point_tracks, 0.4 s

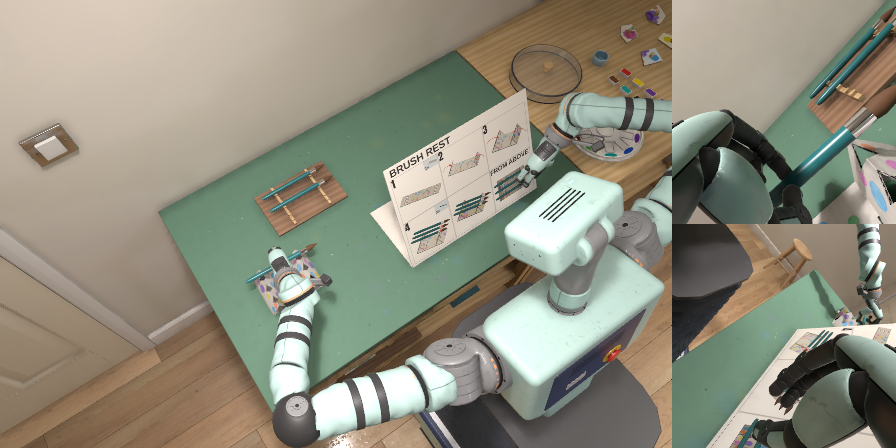R 477 -110 1311, 3 45 89, -80 54 -24, 22, tips 13 22 104, 18 57 105, 4 56 105. L -142 96 1336, -14 17 98, 51 86 -7, 3, tips 14 -26 90, 16 -45 92, 5 -38 53. Base. Camera 1285, -4 -45 -89
0: (545.2, 149.8, 1.204)
1: (535.8, 173.5, 1.316)
2: (523.6, 182.4, 1.306)
3: (0.013, 0.022, 0.104)
4: (0.018, 0.057, 0.105)
5: (0.004, 0.056, 0.105)
10: (279.9, 256.7, 1.219)
11: (280.3, 265.6, 1.335)
12: (275.7, 257.7, 1.337)
13: (0.014, -0.026, 0.090)
14: (0.016, -0.045, 0.092)
15: (0.005, -0.038, 0.053)
base: (0.000, 0.000, 0.000)

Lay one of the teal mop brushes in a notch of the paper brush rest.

0: (545.0, 149.8, 1.204)
1: (535.6, 173.4, 1.317)
2: (523.3, 182.4, 1.306)
5: (0.004, 0.057, 0.105)
10: (280.0, 261.3, 1.238)
11: (281.1, 268.8, 1.355)
12: (277.0, 262.0, 1.356)
13: (0.015, -0.032, 0.088)
14: (0.017, -0.039, 0.088)
